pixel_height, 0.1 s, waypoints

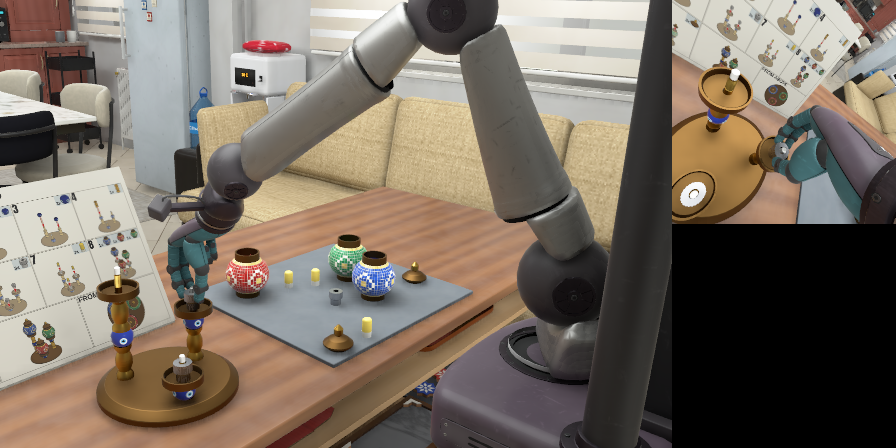R -211 432 960, 2 100 -1, -66 2 75, 17, tips 14 29 124, 25 61 125, 5 62 125, -10 43 56, -22 41 51. Base. Camera 566, 1 31 95, 100 -2 0

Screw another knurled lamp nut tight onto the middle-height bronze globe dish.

R191290135502586499486t503517495i498492497m500492497r500500500l500500500 B500500500
